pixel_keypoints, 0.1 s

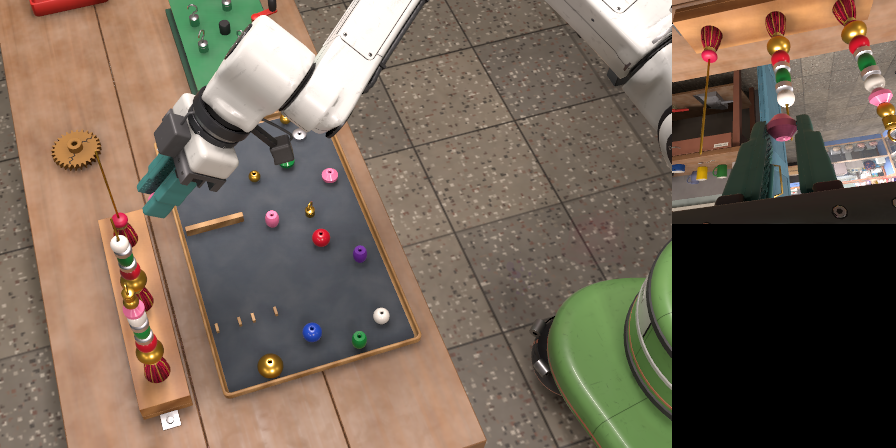R -208 -32 1053, -61 59 53, 31 79 -53, 23. Base. Camera 1095, 0 -56 -83

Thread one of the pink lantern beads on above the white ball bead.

R348356484290439484297479486 B500500500
